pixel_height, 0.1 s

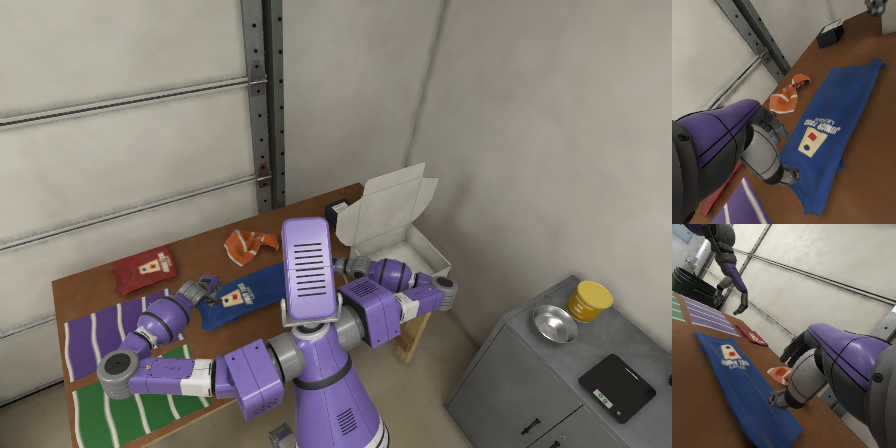R -13 1217 958, -55 82 17, -78 -57 26, 50, tips 15 14 124, 21 79 125, 4 79 126, -13 80 122. L -341 1228 838, 0 99 10, -6 10 -99, 50, tips 15 -14 124, 21 -79 125, 4 -79 125, -13 -80 122. Base. Camera 1390, 5 70 71, 100 -8 0

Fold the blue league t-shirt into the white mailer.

R307272169499501500501t500500500i500499500m500499500r500500500 L214296162500500500501t500500500i500500500m500500500r500500500 B500500500
